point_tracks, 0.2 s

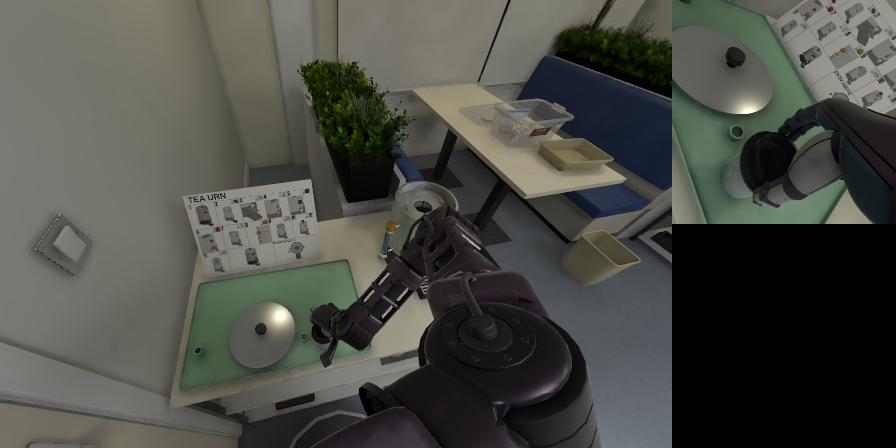R -35 290 697, 0 67 74, -67 -55 50, 60, tips 13 5 106, 20 76 106, 5 78 106, -8 34 54, -18 33 49. Base. Head -37 48. Camera 810, 0 -67 -74
0: (320.6, 310.0, 0.608)
1: (332.1, 339.4, 0.677)
2: (313.3, 317.5, 0.717)
3: (0.013, 0.005, 0.106)
4: (0.020, 0.076, 0.106)
5: (0.005, 0.078, 0.106)
6: (-0.008, 0.034, 0.054)
7: (-0.018, 0.033, 0.049)
base: (0.000, 0.000, 0.000)
head: (-0.649, 0.831)

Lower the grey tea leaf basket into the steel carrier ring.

0: (320.5, 309.8, 0.608)
1: (333.3, 340.7, 0.675)
2: (312.2, 316.0, 0.719)
3: (0.013, -0.002, 0.105)
4: (0.020, 0.080, 0.105)
5: (0.005, 0.080, 0.105)
6: (-0.008, 0.034, 0.055)
7: (-0.018, 0.033, 0.050)
head: (-0.647, 0.831)
